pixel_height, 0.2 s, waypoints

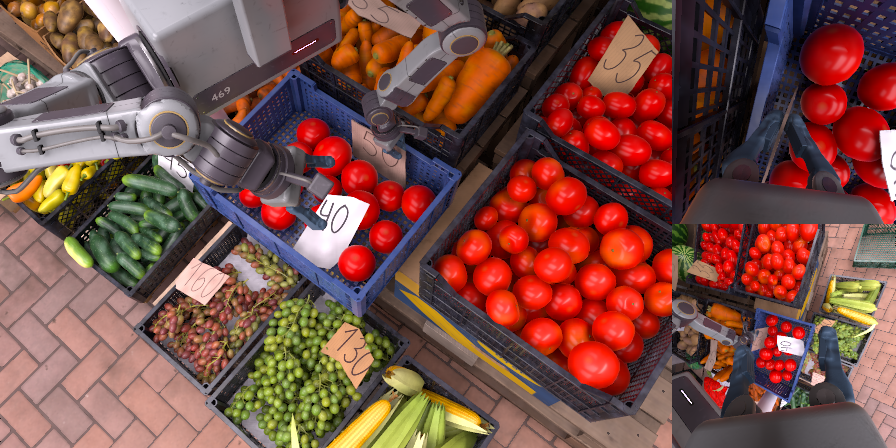R -66 737 385, 55 83 12, -14 24 -96, 72. L 76 1287 779, 30 95 -6, -59 13 -80, 2. Base. Camera 1671, -6 91 41, 100 6 0

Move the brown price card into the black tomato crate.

R319191934 L398150383500500500498
